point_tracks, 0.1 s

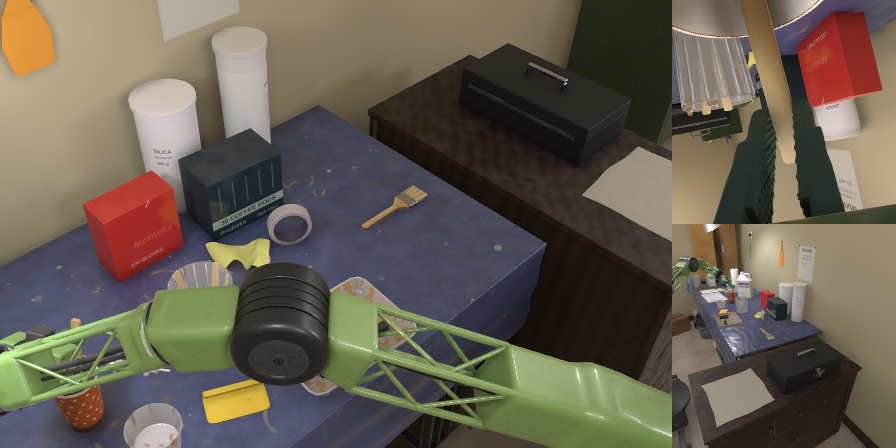R -451 193 1336, 23 -17 96, -96 -18 20, 14. Base. Camera 1974, 0 -74 -67
0: (34.6, 356.9, 1.221)
1: (85.2, 335.7, 1.333)
2: (67.7, 331.6, 1.340)
base: (0.000, 0.000, 0.000)

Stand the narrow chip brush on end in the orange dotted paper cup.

0: (36.9, 364.8, 1.232)
1: (83.2, 342.4, 1.345)
2: (73.0, 339.9, 1.349)
